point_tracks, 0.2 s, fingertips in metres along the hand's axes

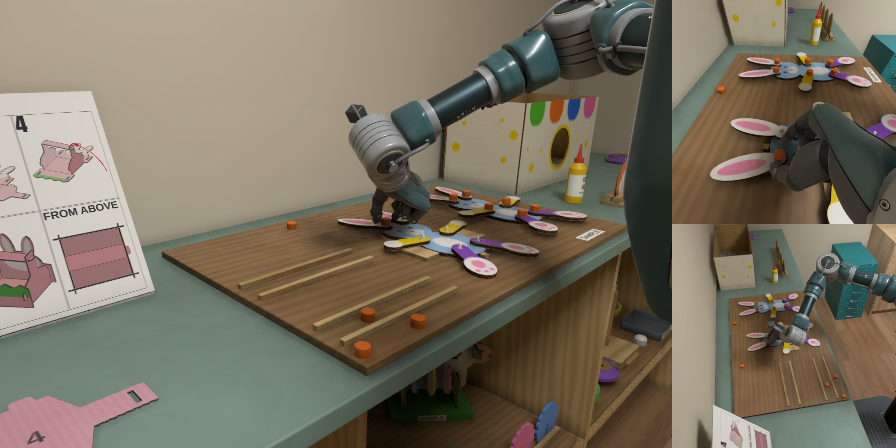R 93 -15 953, -28 63 73, 88 -14 46, 14, tips 15 27 124, 16 66 125, 7 45 66, -10 41 59, -22 40 54. Base. Camera 312, 1 -95 -30
0: (412.3, 167.9, 0.866)
1: (378.8, 216.1, 0.946)
2: (394.5, 213.7, 0.961)
3 thumb: (0.015, 0.027, 0.124)
4 index: (0.016, 0.066, 0.125)
5 middle: (0.007, 0.045, 0.066)
6 ring: (-0.010, 0.041, 0.059)
7 little: (-0.022, 0.040, 0.054)
base: (0.000, 0.000, 0.000)

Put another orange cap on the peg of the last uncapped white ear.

0: (405.1, 159.7, 0.864)
1: (371.0, 208.9, 0.942)
2: (387.8, 206.4, 0.959)
3 thumb: (0.015, 0.025, 0.124)
4 index: (0.016, 0.068, 0.125)
5 middle: (0.006, 0.044, 0.072)
6 ring: (-0.010, 0.042, 0.061)
7 little: (-0.021, 0.038, 0.057)
